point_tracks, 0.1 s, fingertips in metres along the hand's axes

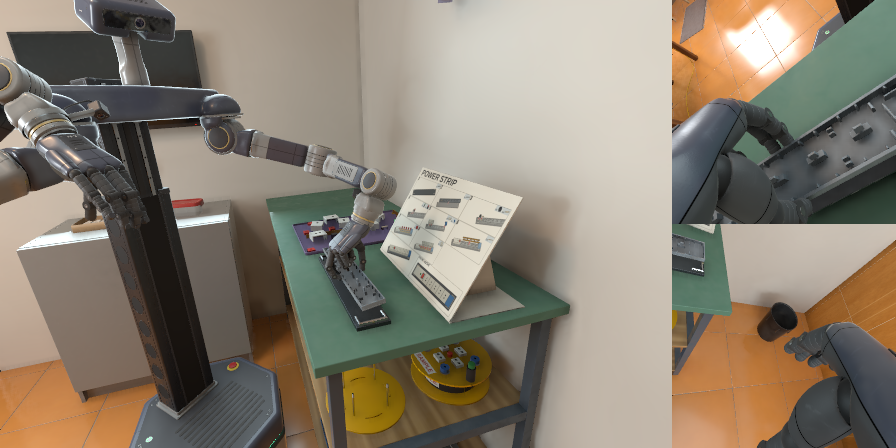R -368 -14 545, 7 94 33, 93 6 -35, 96, tips 15 -12 123, 21 106 124, 4 106 125, -13 107 122, -28 104 102. L 36 121 859, 21 91 35, 94 -29 18, 50, tips 16 -14 124, 24 -79 125, 7 -79 125, -10 -43 56, -22 -41 51. Base. Camera 454, -6 -94 -33
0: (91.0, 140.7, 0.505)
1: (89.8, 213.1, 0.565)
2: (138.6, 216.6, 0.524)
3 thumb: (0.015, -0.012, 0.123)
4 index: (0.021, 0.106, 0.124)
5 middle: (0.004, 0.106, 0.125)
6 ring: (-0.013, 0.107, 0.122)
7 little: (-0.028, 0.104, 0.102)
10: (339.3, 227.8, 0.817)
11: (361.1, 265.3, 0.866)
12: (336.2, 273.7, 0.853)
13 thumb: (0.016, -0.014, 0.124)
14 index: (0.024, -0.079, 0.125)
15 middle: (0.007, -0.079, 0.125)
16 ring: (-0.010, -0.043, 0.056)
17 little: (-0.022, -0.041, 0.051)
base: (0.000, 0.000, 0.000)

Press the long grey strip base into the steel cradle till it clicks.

0: (91.2, 140.6, 0.505)
1: (90.0, 213.1, 0.565)
2: (138.8, 216.5, 0.524)
10: (339.7, 230.6, 0.818)
11: (359.1, 268.8, 0.865)
12: (339.5, 275.5, 0.855)
13 thumb: (0.018, -0.044, 0.117)
14 index: (0.023, -0.063, 0.123)
15 middle: (0.006, -0.064, 0.121)
16 ring: (-0.010, -0.044, 0.055)
17 little: (-0.021, -0.041, 0.051)
